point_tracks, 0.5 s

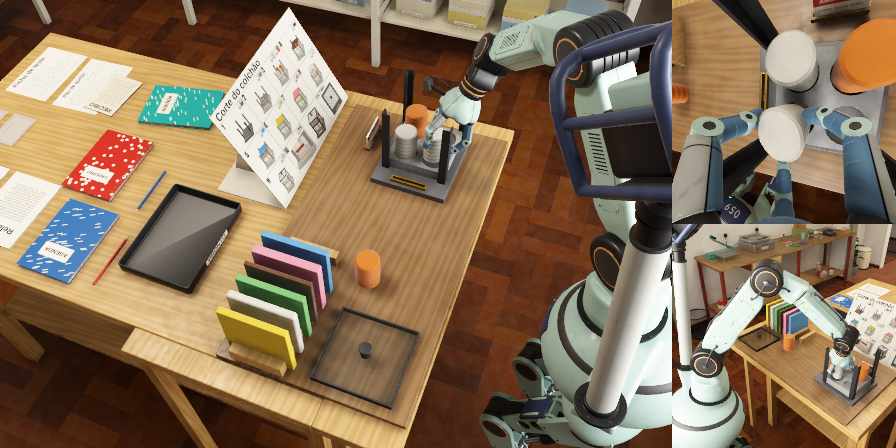R 237 -193 1537, -39 65 65, 73 -21 65, 47, tips 0 -31 145, 28 16 146, -27 15 145. Base. Camera 1257, -6 -59 -80
0: (462.1, 101.8, 1.459)
1: (426.4, 142.8, 1.515)
2: (444.4, 139.2, 1.558)
3: (0.000, -0.031, 0.145)
4: (0.028, 0.016, 0.146)
5: (-0.027, 0.015, 0.145)
base: (0.000, 0.000, 0.000)

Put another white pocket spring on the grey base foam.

0: (460.8, 107.7, 1.471)
1: (427.8, 147.7, 1.533)
2: (441.7, 144.8, 1.567)
3: (0.000, -0.026, 0.144)
4: (0.022, 0.011, 0.144)
5: (-0.021, 0.011, 0.144)
